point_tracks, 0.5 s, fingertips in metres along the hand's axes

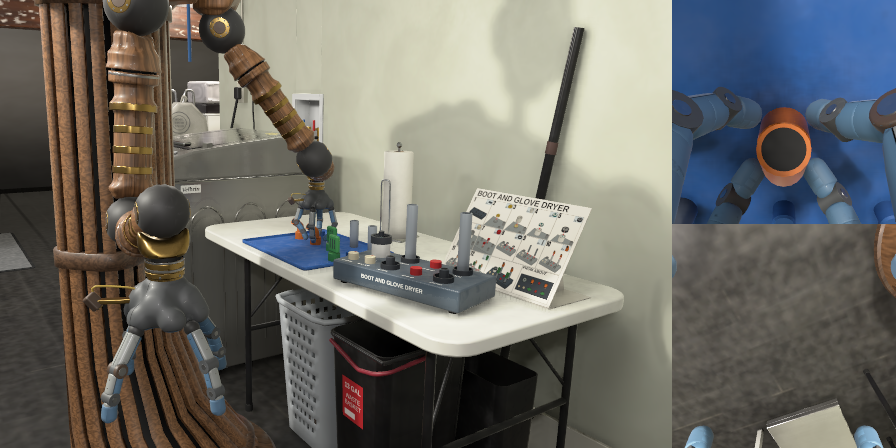R -267 257 975, -2 98 20, 58 -16 80, 195, tips 0 -110 179, 109 0 179, 0 109 179, -109 0 179. L -77 46 2294, -2 98 20, -98 -6 18, 54, tips 0 37 179, 37 0 179, 0 -37 179, -36 0 179. Base. Camera 547, 2 -98 -20
0: (165.7, 312.0, 0.950)
1: (110.0, 409.8, 0.888)
2: (217.8, 360.2, 1.061)
3 thumb: (0.000, -0.110, 0.179)
4 index: (0.109, 0.000, 0.179)
5 middle: (0.000, 0.109, 0.179)
6 ring: (-0.109, 0.000, 0.179)
10: (315.2, 203.7, 2.271)
11: (305.3, 234.4, 2.301)
12: (324.2, 235.6, 2.288)
13 thumb: (0.000, 0.037, 0.179)
14 index: (0.037, 0.000, 0.179)
15 middle: (0.000, -0.037, 0.179)
16 ring: (-0.036, 0.000, 0.179)
base: (0.000, 0.000, 0.000)

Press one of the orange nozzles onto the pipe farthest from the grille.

0: (165.5, 312.0, 0.950)
1: (109.9, 409.9, 0.888)
2: (217.7, 360.1, 1.061)
10: (315.2, 205.3, 2.271)
11: (306.2, 236.0, 2.301)
12: (323.2, 237.1, 2.290)
13 thumb: (0.000, 0.031, 0.179)
14 index: (0.030, 0.000, 0.179)
15 middle: (0.000, -0.031, 0.179)
16 ring: (-0.031, 0.000, 0.179)
